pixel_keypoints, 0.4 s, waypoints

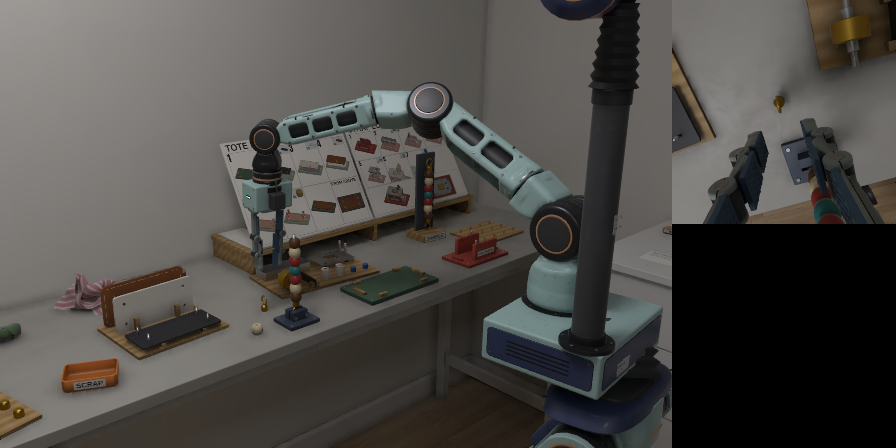R -154 77 1581, -2 94 33, 80 -18 57, 36. Base. Camera 677, -1 -95 -30

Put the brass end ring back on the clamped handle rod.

R424502520416580517437572515
